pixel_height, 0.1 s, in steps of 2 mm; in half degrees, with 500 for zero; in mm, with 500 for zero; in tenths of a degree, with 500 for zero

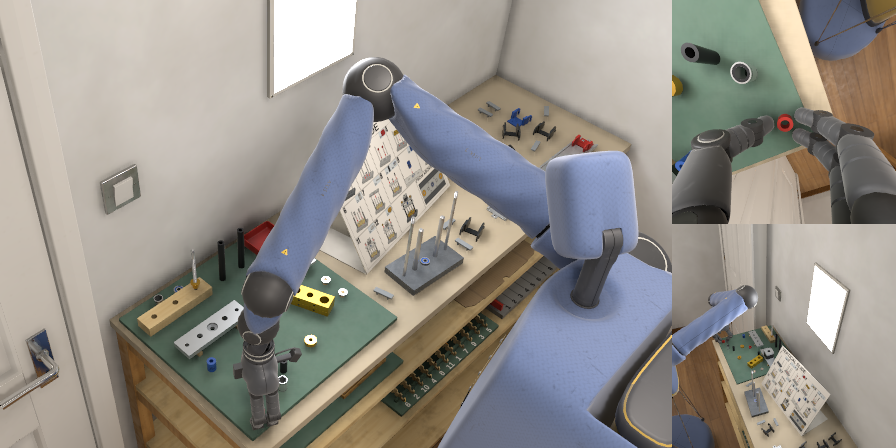R -75 1450 996, 0 100 0, 32 0 -95, 25, tips 0 -25 176, 15 23 178, -15 23 178. Base. Camera 2334, 4 68 73, 100 -6 0

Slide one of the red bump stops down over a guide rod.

R259407441500500500492t500503500i500497500m500495500 B500500500
